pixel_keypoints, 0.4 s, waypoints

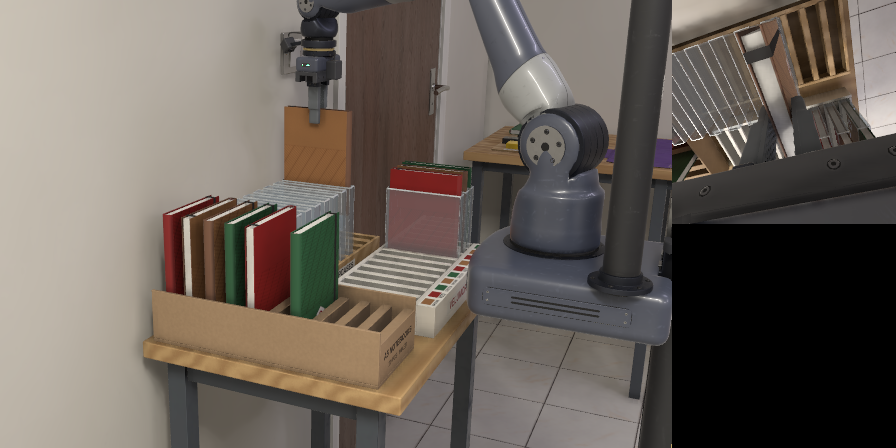R -37 -216 1663, -2 96 28, 41 -25 88, 17. Base. Camera 564, 2 -96 -28

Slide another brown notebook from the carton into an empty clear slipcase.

R482311514478400515484397512 B500500500
